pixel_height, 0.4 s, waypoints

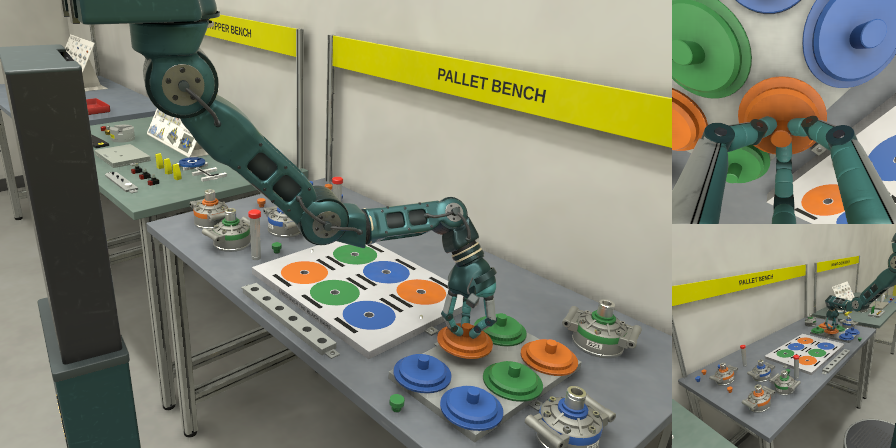R 283 706 1054, 0 100 0, -76 0 65, 16, tips 0 -18 152, 12 7 151, -14 8 152. Base. Camera 764, 1 41 91, 100 -2 0

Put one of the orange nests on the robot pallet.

R449307089500495500496t500524486i472484478m530483478
